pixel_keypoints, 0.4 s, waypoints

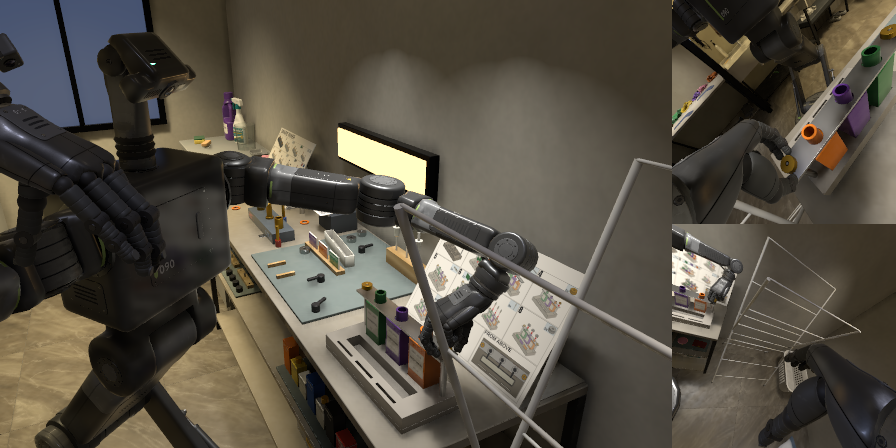R -223 26 454, 2 93 38, 100 -2 -2, 96, tips 15 -12 123, 21 106 124, 4 106 125, -13 107 122, -28 104 102. L 211 235 961, 2 93 37, 99 -7 11, 29, tips 15 -25 124, 23 -69 125, 6 -69 125, -10 -42 59, -22 -40 54. Base. Camera 736, -2 -93 -37

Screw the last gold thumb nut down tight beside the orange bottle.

R225341504192541503318538503t500500500 L611599503615670521602692485t500500500i500500500m500499500r500502506l501501505 B500500500
